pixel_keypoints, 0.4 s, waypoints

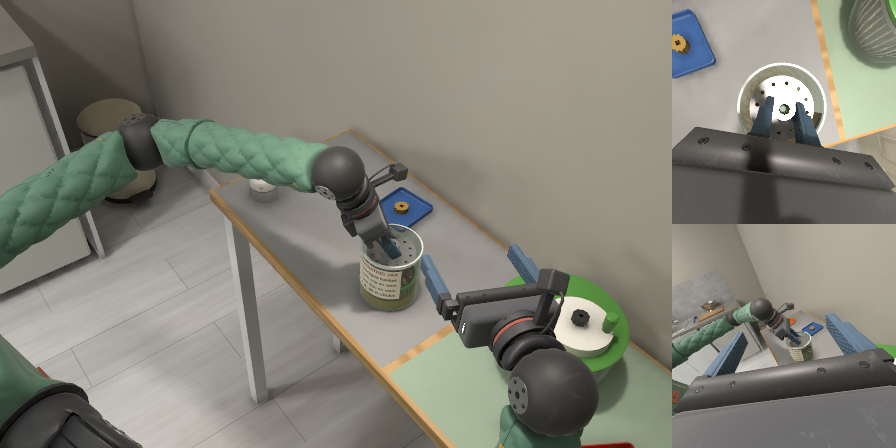R 173 47 834, -24 -60 76, 97 -10 22, 110. L 101 39 1204, 47 58 66, 18 67 -72, 27. Base. Camera 1837, 0 -73 -68

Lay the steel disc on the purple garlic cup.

R676656500 L525490517554550524552540508 B500500500
